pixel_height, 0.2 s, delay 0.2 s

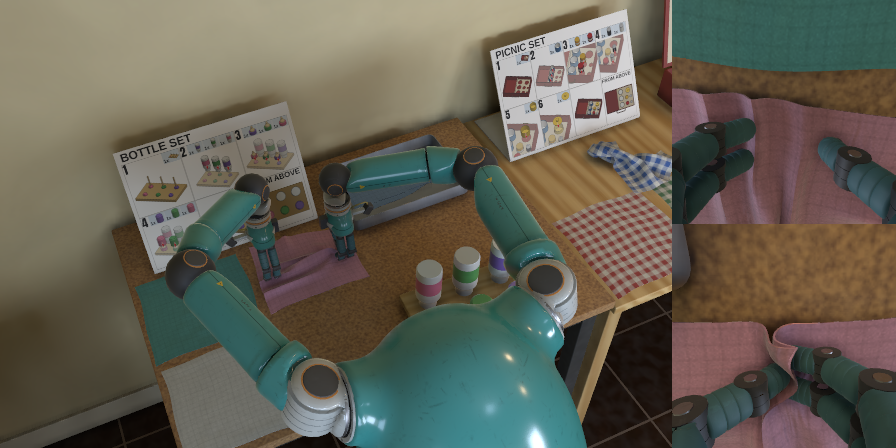R -65 1389 1213, 1 100 0, 39 0 -92, 0, tips 0 -5 140, 12 7 144, -12 5 145. L -238 1375 1161, 2 100 -7, -36 7 93, 42, tips 0 32 146, 12 -27 147, -12 -28 147. Base. Camera 1405, -4 73 68, 100 6 0

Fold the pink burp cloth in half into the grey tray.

R341250013500500500500t500520488i500483492m500478489 L267265032507501502499t500498500i500498500m500499500
